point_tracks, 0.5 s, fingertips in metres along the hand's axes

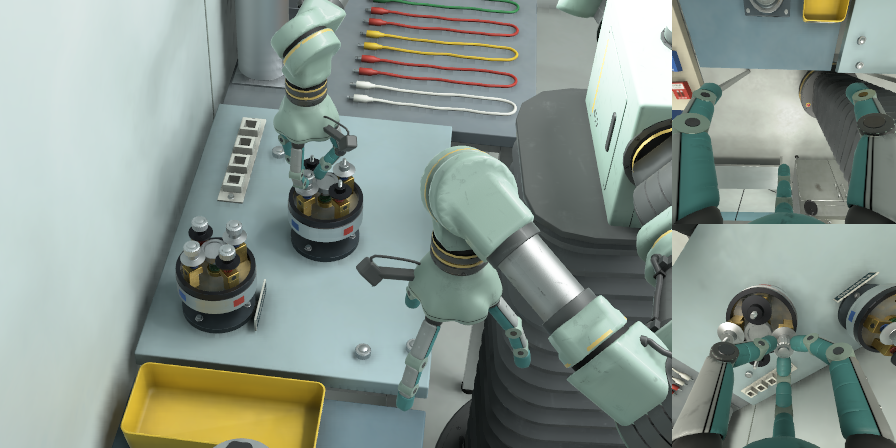R -44 -77 1658, -1 71 70, -98 14 -16, 18, tips 0 -17 146, 15 8 145, -15 8 146. L 122 138 1201, -1 72 70, -40 -64 65, 142, tips 0 82 147, 71 -41 147, -71 -41 147. Base. Camera 1266, 2 -71 -70
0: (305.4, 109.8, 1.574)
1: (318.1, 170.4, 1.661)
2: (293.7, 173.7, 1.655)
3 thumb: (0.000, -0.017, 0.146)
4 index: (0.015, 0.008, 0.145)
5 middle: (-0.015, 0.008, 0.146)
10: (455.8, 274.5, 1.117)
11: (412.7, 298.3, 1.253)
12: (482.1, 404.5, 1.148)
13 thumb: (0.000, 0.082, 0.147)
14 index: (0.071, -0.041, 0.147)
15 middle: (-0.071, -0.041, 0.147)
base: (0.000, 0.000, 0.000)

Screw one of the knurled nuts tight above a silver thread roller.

0: (305.8, 110.9, 1.576)
1: (313.5, 175.0, 1.657)
2: (299.4, 171.1, 1.663)
3 thumb: (0.000, -0.007, 0.141)
4 index: (0.000, 0.000, 0.137)
5 middle: (0.000, -0.001, 0.137)
10: (455.6, 274.6, 1.117)
11: (412.5, 298.5, 1.254)
12: (481.9, 404.7, 1.148)
